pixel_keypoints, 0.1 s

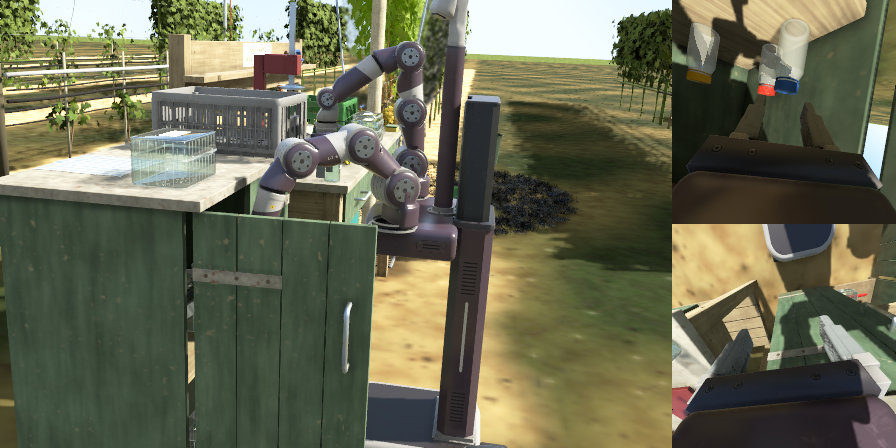R -35 -165 2154, -4 96 26, -20 25 -95, 94. L -388 213 1658, -81 56 -19, 38 25 -89, 50. Camera 792, 4 -97 -26

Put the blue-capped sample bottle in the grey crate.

R489362500 L372597497
